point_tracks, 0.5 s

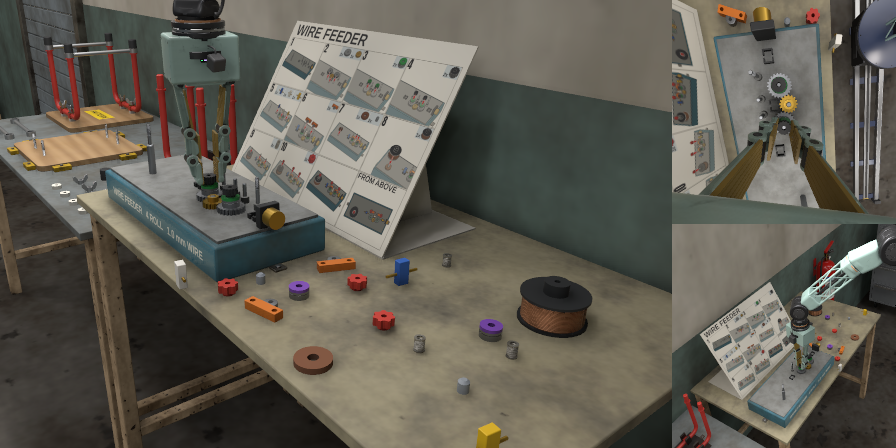R -235 -102 1183, -1 92 38, -92 14 -37, 24. Base. Camera 1308, 1 -92 -38
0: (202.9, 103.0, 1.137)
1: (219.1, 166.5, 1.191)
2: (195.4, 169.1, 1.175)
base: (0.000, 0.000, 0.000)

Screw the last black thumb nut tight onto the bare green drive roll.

0: (202.9, 103.0, 1.138)
1: (211.9, 168.5, 1.180)
2: (202.7, 167.1, 1.187)
